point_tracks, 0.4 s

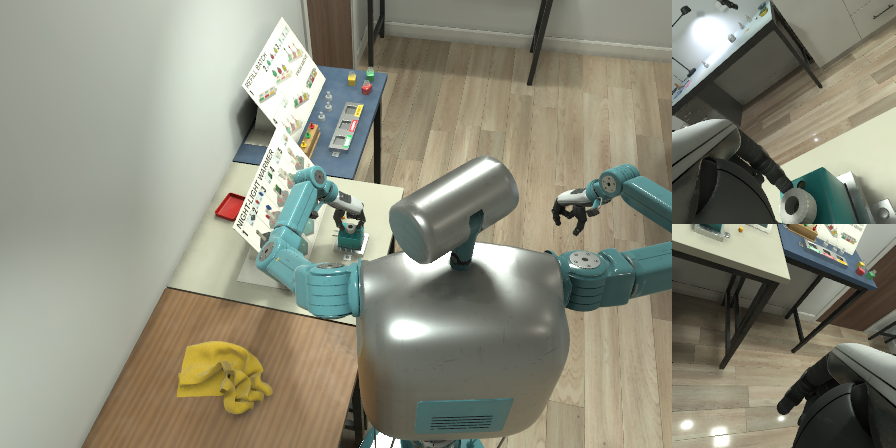R 618 6 1542, 11 78 62, -55 -47 69, 25, tips 15 19 124, 15 75 126, 6 43 74. L 44 6 1714, 4 64 77, -100 8 -1, 20, tips 16 -22 124, 16 -70 126, 7 -45 62. Base. Camera 1419, -6 -63 -77
0: (572.5, 188.8, 1.467)
1: (573.1, 229.2, 1.526)
2: (559.3, 221.4, 1.557)
3: (0.015, 0.019, 0.124)
4: (0.015, 0.075, 0.126)
5: (0.006, 0.043, 0.074)
10: (348.7, 198.0, 1.622)
11: (343.0, 225.7, 1.714)
12: (356.4, 224.6, 1.714)
13: (0.016, -0.022, 0.124)
14: (0.016, -0.070, 0.126)
15: (0.007, -0.045, 0.062)
base: (0.000, 0.000, 0.000)

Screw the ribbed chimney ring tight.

0: (572.6, 188.8, 1.468)
1: (573.2, 229.2, 1.527)
2: (559.5, 221.4, 1.557)
4: (0.015, 0.074, 0.125)
10: (348.4, 197.8, 1.621)
11: (345.9, 229.4, 1.703)
12: (353.6, 220.5, 1.724)
14: (0.016, -0.071, 0.126)
15: (0.007, -0.044, 0.070)
